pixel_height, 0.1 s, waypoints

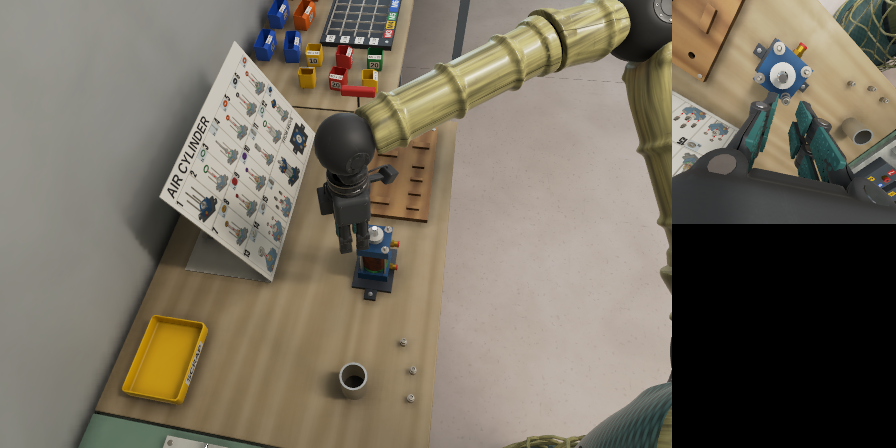R -21 755 490, 0 100 -1, 17 -1 -98, 26. Base. Camera 921, -5 83 56, 100 7 0

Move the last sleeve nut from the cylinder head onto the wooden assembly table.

R351240144501499500500 B500500500
